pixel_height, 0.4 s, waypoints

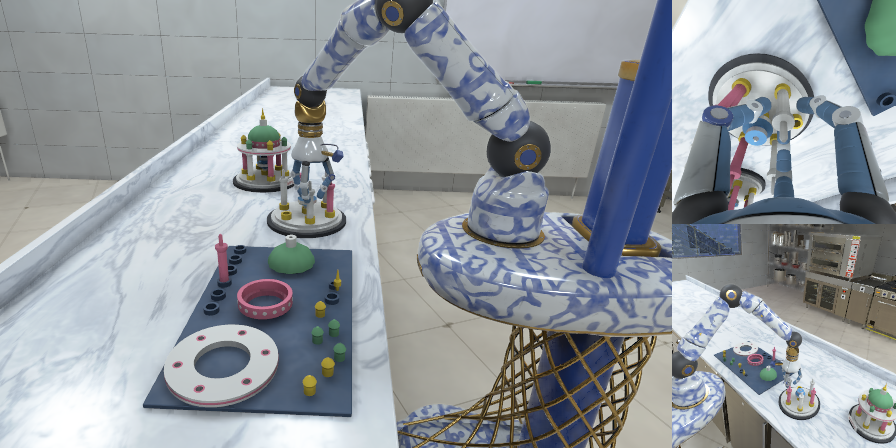R -56 405 1073, 0 100 -2, -95 -1 -32, 34, tips 0 -25 147, 22 13 147, -22 12 147. Base. Camera 509, 1 41 91, 100 -2 0

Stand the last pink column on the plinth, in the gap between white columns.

R305177152t500500500i500500500m500500500
